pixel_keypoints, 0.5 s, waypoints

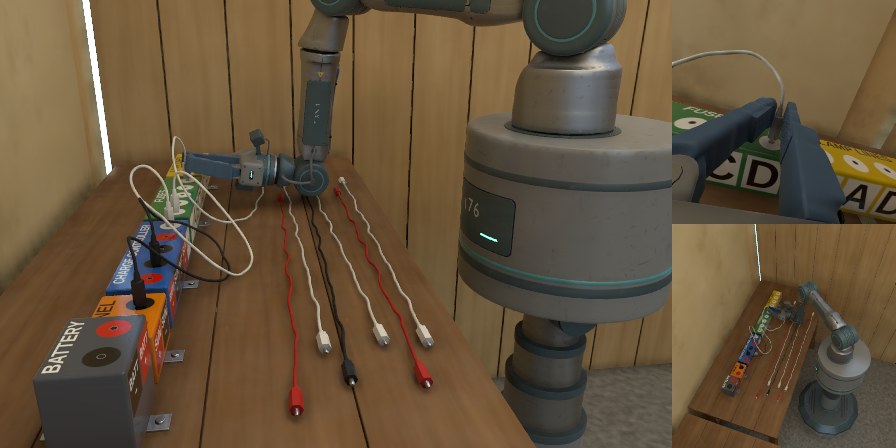R -296 -127 1190, -97 -10 -21, -17 -32 93, 11. Base. Camera 1160, 0 -94 -34

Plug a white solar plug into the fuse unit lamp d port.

R414426505353419510354416502 B500500500
